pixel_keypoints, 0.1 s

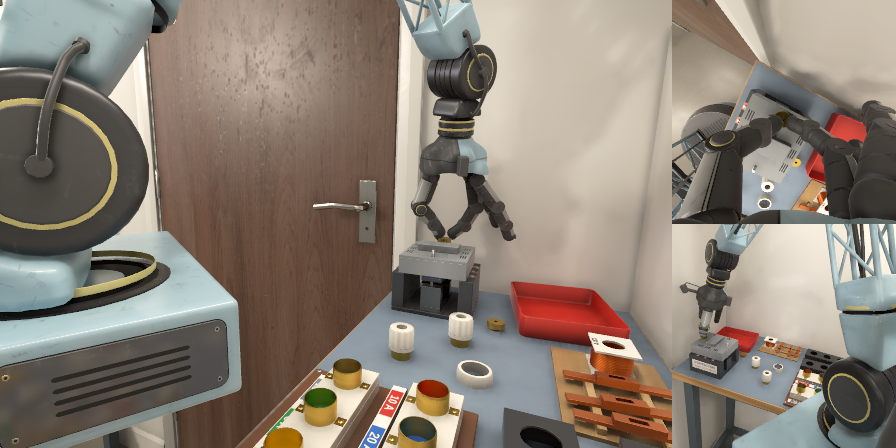R 213 9 712, 3 92 38, 100 -2 -2, 4, tips 0 -14 173, 30 107 170, 0 13 177, -30 106 171. Camera 264, 0 -99 -17

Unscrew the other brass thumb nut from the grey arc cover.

R614416502597508503619506505t500489503i500517488m500511502r500516489
